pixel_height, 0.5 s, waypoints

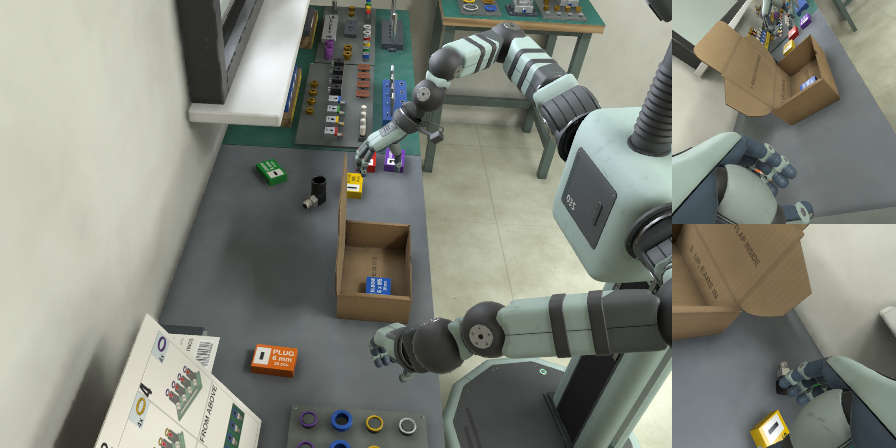R 126 825 1143, -1 100 -1, -98 -1 -22, 67, tips 12 -1 104, 18 79 106, 3 79 105, -11 79 102. L 122 807 587, 0 100 1, 45 0 -89, 24, tips 13 -21 104, 17 -58 105, 4 -58 105, -10 -58 102. Base. Camera 936, 2 66 76, 100 -3 0

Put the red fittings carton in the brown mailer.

R368135098501531499499t500500500i500500500m500501500r500499500 L396366129500500500501t500500500i500500500m500501500 B500500500
